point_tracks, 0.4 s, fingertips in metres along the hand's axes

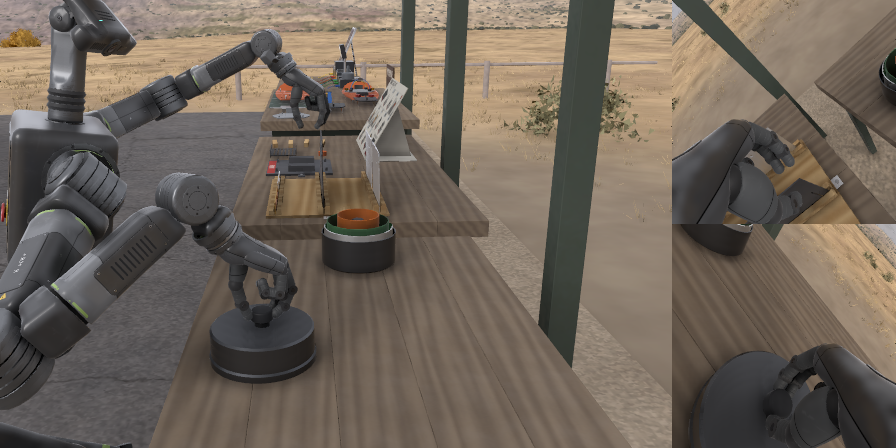R -115 132 1011, 1 95 30, 90 -14 41, 26, tips 15 26 124, 24 67 125, 6 67 125, -10 40 65, -21 39 58. L -68 -256 1661, 1 95 30, -100 -2 8, 27, tips 15 -25 124, 24 -68 125, 6 -68 126, -10 -40 66, -21 -39 60. Camera 511, -1 -95 -30
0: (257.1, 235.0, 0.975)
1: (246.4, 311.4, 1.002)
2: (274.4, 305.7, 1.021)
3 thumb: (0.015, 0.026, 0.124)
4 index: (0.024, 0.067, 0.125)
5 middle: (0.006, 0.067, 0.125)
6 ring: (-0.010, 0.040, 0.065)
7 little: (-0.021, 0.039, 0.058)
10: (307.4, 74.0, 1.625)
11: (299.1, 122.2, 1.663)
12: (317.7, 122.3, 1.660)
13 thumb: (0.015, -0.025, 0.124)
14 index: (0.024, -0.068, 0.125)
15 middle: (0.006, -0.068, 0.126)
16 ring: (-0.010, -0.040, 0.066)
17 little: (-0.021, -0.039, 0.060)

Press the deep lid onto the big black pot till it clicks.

0: (263.7, 213.5, 0.988)
1: (257.8, 288.6, 1.018)
2: (275.8, 285.2, 1.030)
3 thumb: (0.016, 0.045, 0.118)
4 index: (0.023, 0.056, 0.123)
5 middle: (0.006, 0.057, 0.122)
6 ring: (-0.010, 0.040, 0.060)
7 little: (-0.020, 0.039, 0.055)
10: (307.3, 73.8, 1.625)
11: (299.1, 122.1, 1.663)
12: (317.6, 122.2, 1.659)
13 thumb: (0.015, -0.026, 0.124)
14 index: (0.024, -0.067, 0.125)
17 little: (-0.021, -0.039, 0.059)
